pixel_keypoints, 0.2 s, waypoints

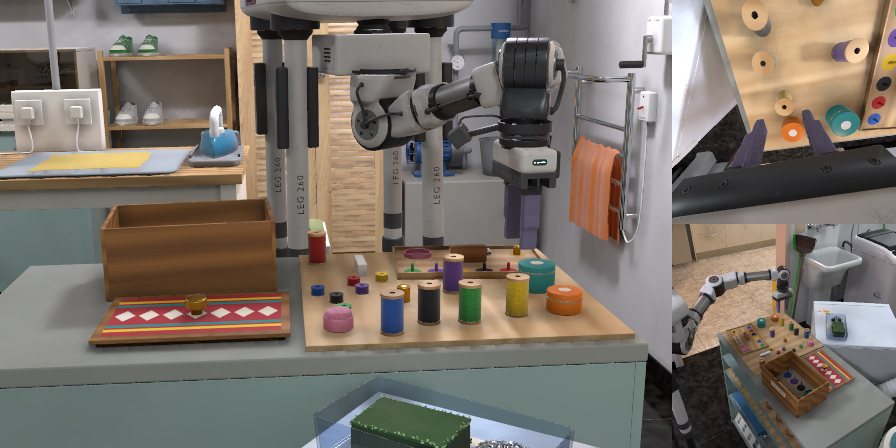R 245 14 1100, 1 97 24, -14 -23 96, 47. Base. Camera 390, -2 -97 -23

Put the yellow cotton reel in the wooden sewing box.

R686394500691537500673517500 B500500500
